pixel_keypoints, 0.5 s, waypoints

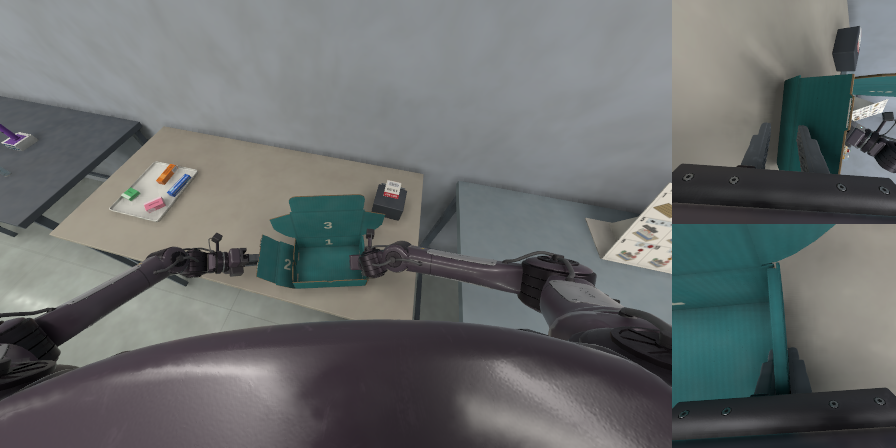R 97 134 817, -2 13 99, 100 -4 3, 9. L -244 122 771, 80 3 60, 54 -47 -70, 30. Base. Camera 790, 0 -52 -85

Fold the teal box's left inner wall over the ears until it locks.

R531556504524554504528554504 L411551493451538462444552499 B500500500
